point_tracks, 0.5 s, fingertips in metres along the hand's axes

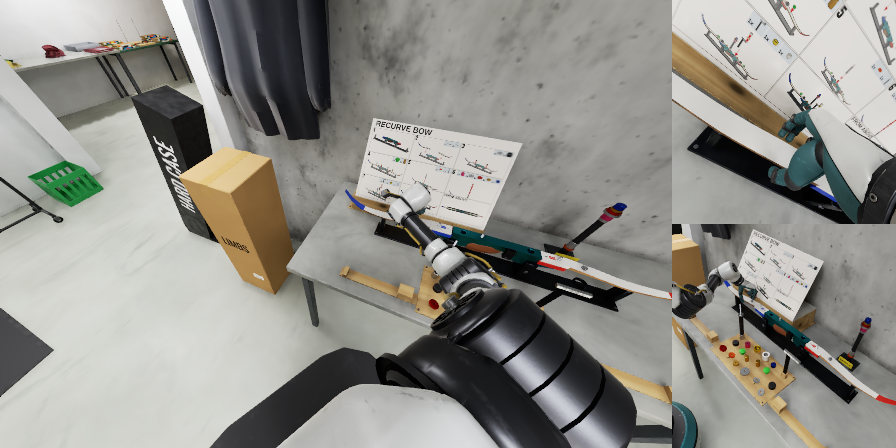R 292 -21 907, 6 70 71, 42 -67 62, 49, tips 15 15 124, 24 78 125, 6 79 125, -10 41 62, -22 40 56. Base. Head -34 47. Camera 756, 0 -68 -73
0: (412.7, 194.5, 0.822)
1: (405.3, 223.5, 0.886)
2: (409.0, 212.5, 0.928)
3 thumb: (0.015, 0.015, 0.124)
4 index: (0.024, 0.078, 0.125)
5 middle: (0.006, 0.079, 0.125)
6 ring: (-0.010, 0.041, 0.062)
7 little: (-0.022, 0.040, 0.056)
base: (0.000, 0.000, 0.000)
head: (-0.601, 0.820)

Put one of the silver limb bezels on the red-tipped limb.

0: (413.5, 192.2, 0.811)
1: (406.2, 220.5, 0.880)
2: (409.3, 211.7, 0.914)
3 thumb: (0.015, 0.022, 0.124)
4 index: (0.024, 0.075, 0.125)
5 middle: (0.006, 0.075, 0.125)
6 ring: (-0.010, 0.041, 0.065)
7 little: (-0.021, 0.039, 0.059)
